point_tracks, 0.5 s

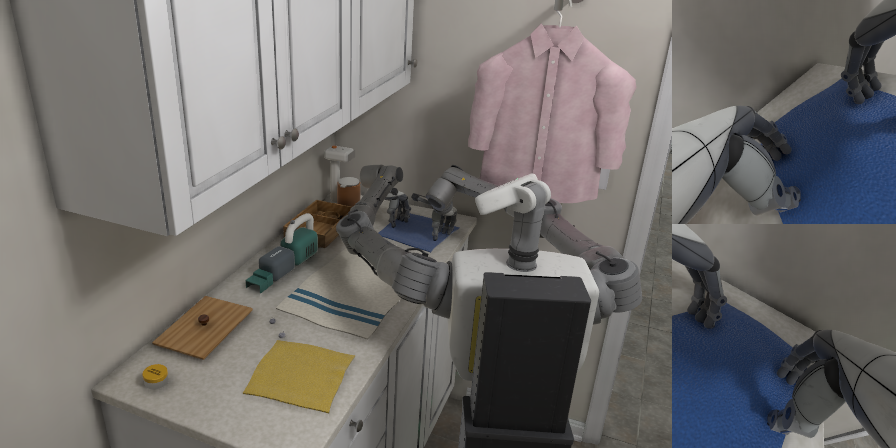R 359 31 2248, -9 86 51, 52 -39 76, 44, tips 14 21 134, 24 81 135, 6 81 135, -11 81 131. L 230 -10 2333, 10 92 38, -66 35 -67, 44, tips 14 -20 134, 25 -81 136, 6 -81 135, -11 -82 131. Base. Camera 1061, -1 -89 -45
0: (443.4, 202.1, 2.187)
1: (433.7, 235.7, 2.224)
2: (440.9, 228.3, 2.272)
3: (0.014, 0.021, 0.134)
4: (0.024, 0.081, 0.135)
5: (0.006, 0.081, 0.135)
6: (-0.011, 0.081, 0.131)
10: (396.2, 189.2, 2.287)
11: (393.0, 223.3, 2.312)
12: (403.5, 217.2, 2.355)
13: (0.014, -0.020, 0.134)
14: (0.025, -0.081, 0.136)
15: (0.006, -0.081, 0.135)
16: (-0.011, -0.082, 0.131)
base: (0.000, 0.000, 0.000)

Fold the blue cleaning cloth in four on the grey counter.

0: (443.2, 202.7, 2.188)
1: (433.8, 235.9, 2.227)
2: (440.2, 229.3, 2.271)
3: (0.015, 0.024, 0.134)
4: (0.024, 0.077, 0.135)
5: (0.006, 0.077, 0.136)
6: (-0.011, 0.076, 0.131)
10: (396.2, 189.8, 2.289)
11: (393.7, 223.4, 2.316)
12: (402.8, 218.2, 2.353)
13: (0.015, -0.024, 0.134)
14: (0.025, -0.075, 0.135)
15: (0.006, -0.077, 0.135)
16: (-0.011, -0.076, 0.131)
